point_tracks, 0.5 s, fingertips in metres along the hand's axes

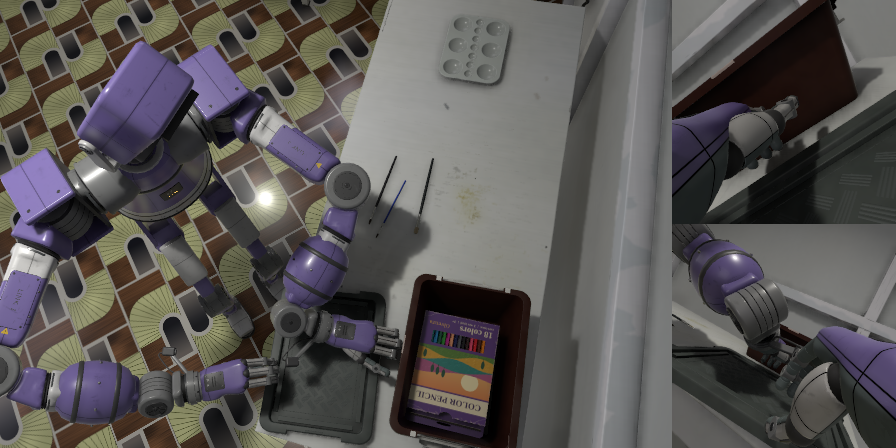R -148 301 1224, 69 8 72, 70 -33 -63, 30, tips 15 24 124, 21 69 126, 4 70 125, -12 71 122. L 92 277 1258, 54 43 72, -82 9 56, 0, tips 64 -95 80, 23 -80 105, 5 -84 111, -14 -78 106. Camera 1265, -10 -40 -91
0: (216.5, 372.7, 1.138)
1: (257.0, 368.9, 1.240)
2: (272.0, 364.7, 1.209)
3 thumb: (0.015, 0.024, 0.124)
4 index: (0.021, 0.069, 0.126)
5 middle: (0.004, 0.070, 0.125)
6 ring: (-0.012, 0.071, 0.122)
10: (348.7, 335.9, 1.171)
11: (374.0, 351.7, 1.263)
12: (382.0, 352.1, 1.252)
13 thumb: (0.064, -0.095, 0.080)
14 index: (0.023, -0.080, 0.105)
15 middle: (0.005, -0.084, 0.111)
16 ring: (-0.014, -0.078, 0.106)

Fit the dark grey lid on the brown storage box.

0: (224.3, 375.8, 1.153)
1: (263.6, 371.8, 1.255)
2: (278.6, 367.8, 1.223)
4 index: (0.021, 0.070, 0.126)
10: (342.6, 337.7, 1.189)
11: (368.1, 353.3, 1.281)
12: (376.0, 353.6, 1.270)
13 thumb: (0.065, -0.095, 0.080)
